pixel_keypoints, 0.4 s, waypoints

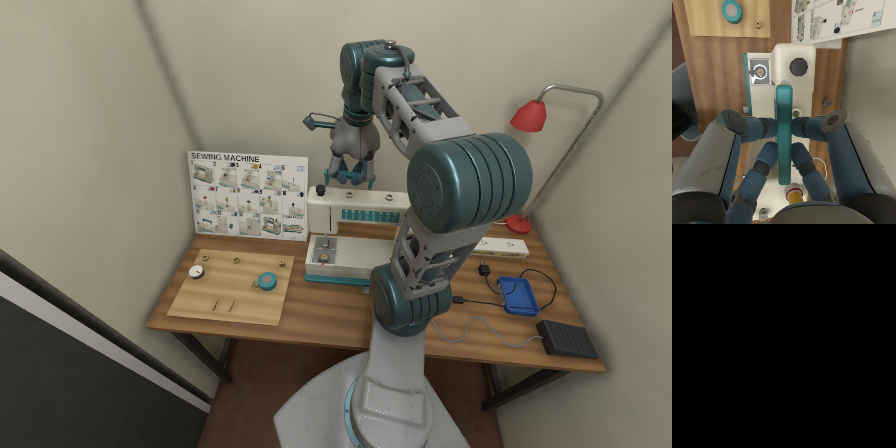R 34 -121 690, -6 55 83, 77 -50 39, 22, tips 0 -20 157, 21 0 157, 0 21 157, -20 0 157. Base. Head -26 47. Camera 1533, 0 -68 -74

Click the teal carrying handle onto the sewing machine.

R538374576529440553537433545t500514493i477500488m502479489r520500489 B500500500
